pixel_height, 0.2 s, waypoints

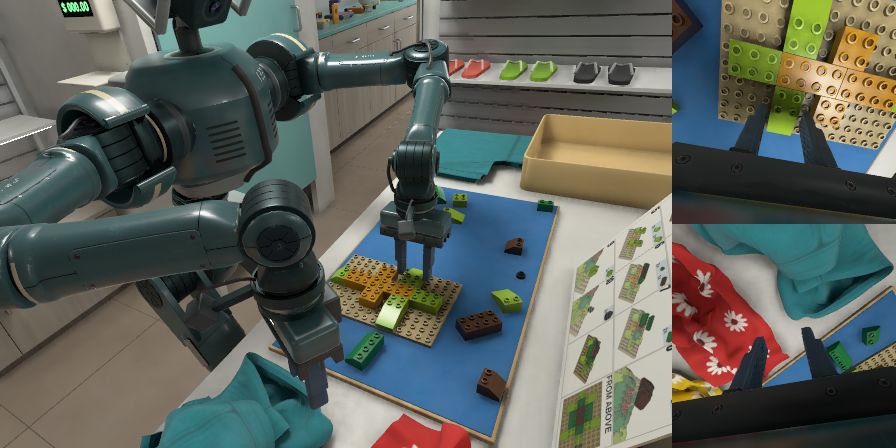R -68 400 314, 0 100 0, -49 0 87, 40. L 97 495 612, -1 100 -5, -86 1 52, 37. Base. Camera 543, -5 53 85, 100 9 0

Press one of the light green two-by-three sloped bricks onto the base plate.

R306379143 L422257078500490499500 B500500500
